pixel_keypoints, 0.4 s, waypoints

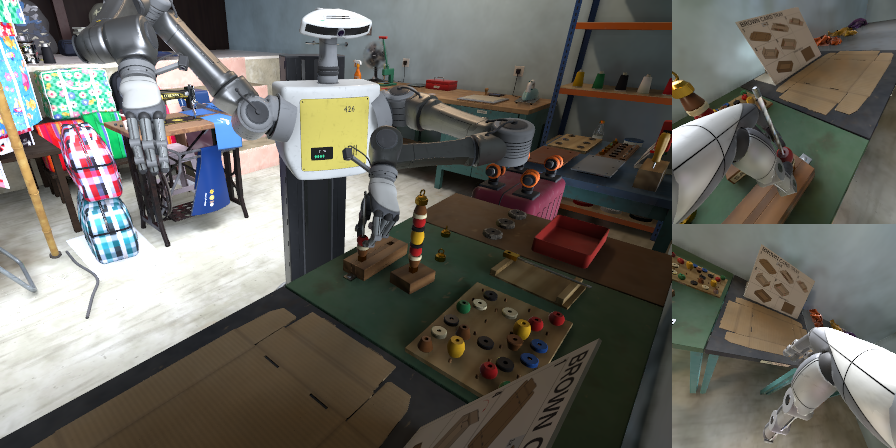R -341 -131 762, -1 89 45, 34 42 -84, 104, tips 9 -10 133, 25 112 135, 7 113 135, -11 113 131. L 60 41 883, -35 88 32, -29 -43 85, 11, tips 17 -31 122, 18 -69 123, 7 -48 68, -11 -46 60. Base. Camera 1305, 1 -90 -44

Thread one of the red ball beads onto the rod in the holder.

R312302500 L546454499523520503528531496t500503500i500498500m500500500r500500500 B500500500
